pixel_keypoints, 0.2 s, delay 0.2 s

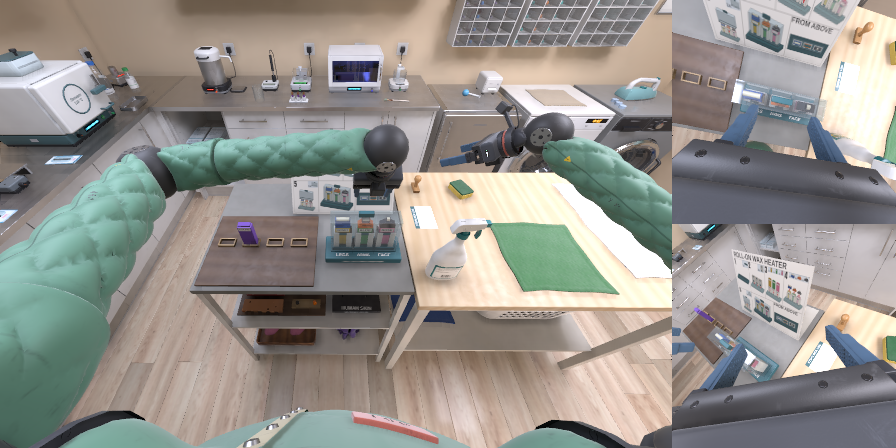R 343 -198 727, -58 0 82, 72 -47 51, 110. L 96 -86 689, 0 29 96, 100 -1 0, 70. Base. Camera 1672, 0 -67 -74

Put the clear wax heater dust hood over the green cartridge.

done
